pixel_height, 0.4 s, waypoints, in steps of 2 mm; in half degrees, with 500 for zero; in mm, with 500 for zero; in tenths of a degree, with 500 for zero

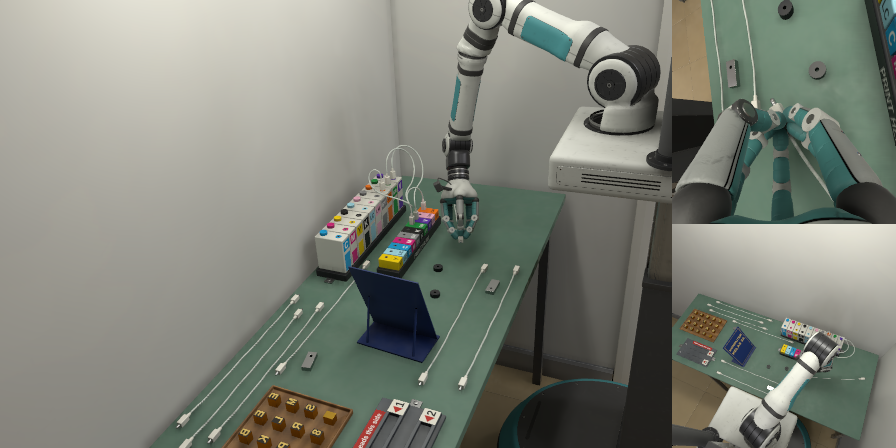R 251 895 1530, -8 78 -62, 10 62 78, 5, tips 0 -10 141, 11 -4 149, 8 7 143, -10 7 143, -12 -5 149. Base. Camera 1775, -5 48 88, 99 10 0

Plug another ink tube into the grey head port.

R464232456532458505495t500504498i476508482m491492493r510492492l523508483 B500500500
